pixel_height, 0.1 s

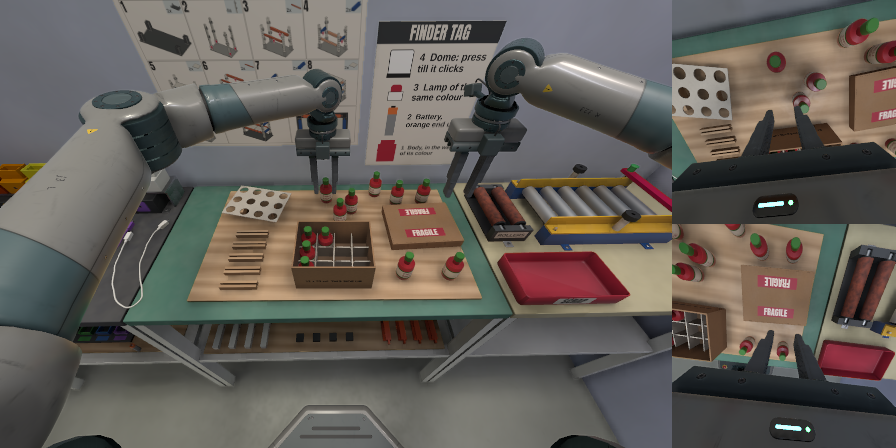R 288 399 465, 0 100 0, 100 0 0, 38. L -31 473 561, 0 100 -1, 100 0 0, 38. Base. Head 0 48. Camera 610, 0 74 67, 100 0 0

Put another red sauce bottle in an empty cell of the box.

R457190211500500500500 L324173137501500500500 B500500500
